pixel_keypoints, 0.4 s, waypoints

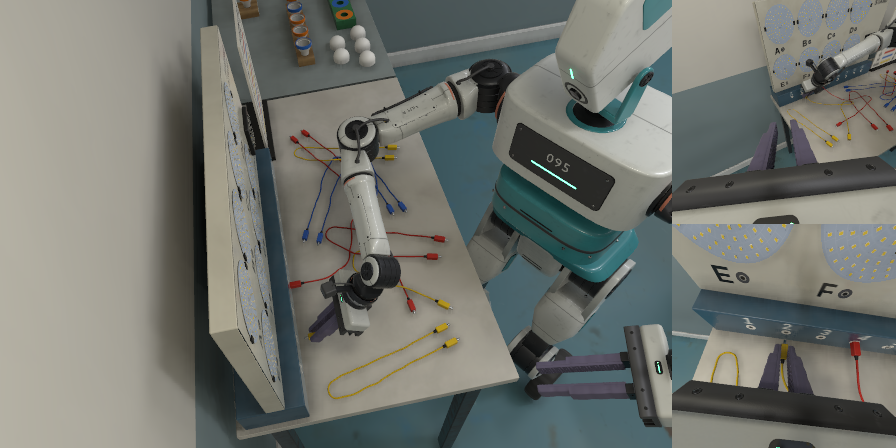R -44 244 1102, -50 59 63, -18 -79 59, 12. L 325 239 761, -81 22 54, 17 -81 57, 24. Base. Camera 1087, -8 -58 -81

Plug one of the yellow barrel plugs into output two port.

R501624498475669502474656495 L796723500 B500500500
